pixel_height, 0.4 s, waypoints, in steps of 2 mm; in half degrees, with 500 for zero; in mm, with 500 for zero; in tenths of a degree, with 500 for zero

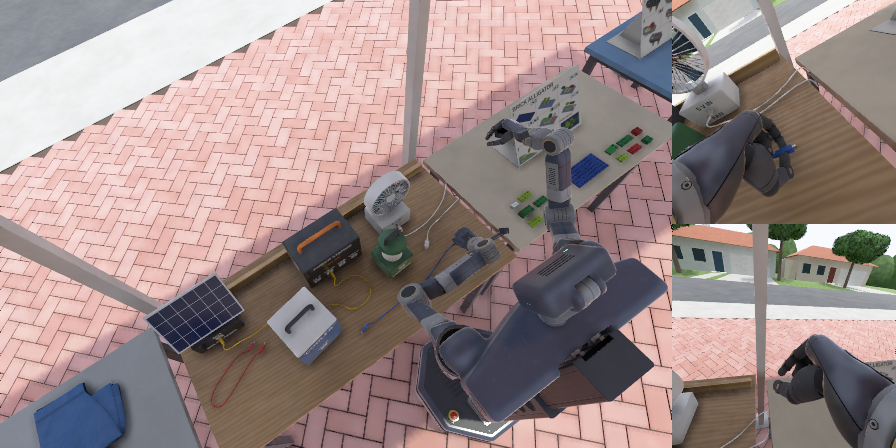R 418 1058 898, -57 80 15, -9 -25 96, 0, tips 15 35 125, 16 58 125, 6 43 74, -10 40 66, -22 39 60. L 360 1388 661, 19 97 14, 53 2 -85, 0, tips 17 -36 106, 19 -55 108, 7 -45 63, -10 -43 56, -22 -42 51. Base. Camera 1426, -11 87 49, 99 13 0

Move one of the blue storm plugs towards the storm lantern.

R489139184500500500501t500500500i500500500m500500500r500500500l500500500 L470240002494486504501t503486492i502514491m500500501r500501500l501501501 B500500500
